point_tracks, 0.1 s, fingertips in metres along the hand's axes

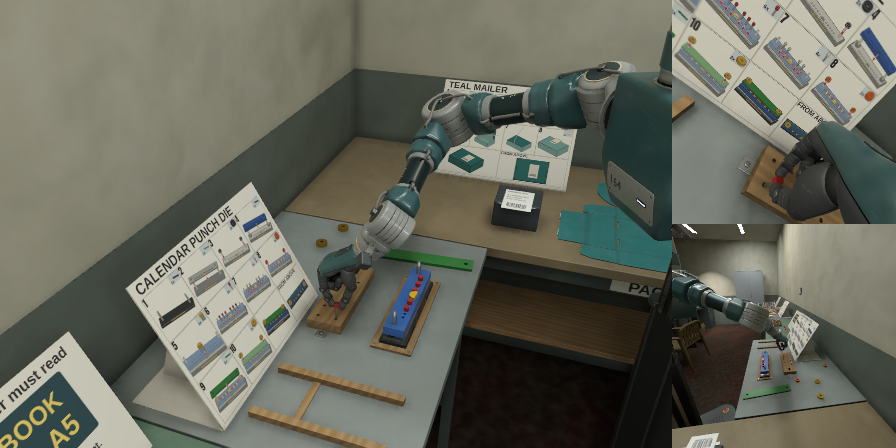R 1 161 1274, 0 88 48, -93 -17 31, 0, tips 15 35 124, 16 56 125, 7 44 71, -10 40 63, -21 39 57. Base. Camera 1632, 0 -87 -49
0: (335.4, 251.1, 1.217)
1: (339.9, 301.8, 1.271)
2: (330.7, 299.7, 1.277)
3 thumb: (0.015, 0.035, 0.124)
4 index: (0.016, 0.056, 0.125)
5 middle: (0.007, 0.044, 0.071)
6 ring: (-0.010, 0.040, 0.063)
7 little: (-0.021, 0.039, 0.057)
base: (0.000, 0.000, 0.000)

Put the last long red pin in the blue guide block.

0: (343.4, 240.2, 1.201)
1: (347.6, 291.9, 1.256)
2: (338.4, 289.8, 1.262)
3 thumb: (0.016, 0.046, 0.120)
4 index: (0.018, 0.044, 0.121)
5 middle: (0.007, 0.044, 0.068)
6 ring: (-0.010, 0.040, 0.061)
7 little: (-0.020, 0.039, 0.055)
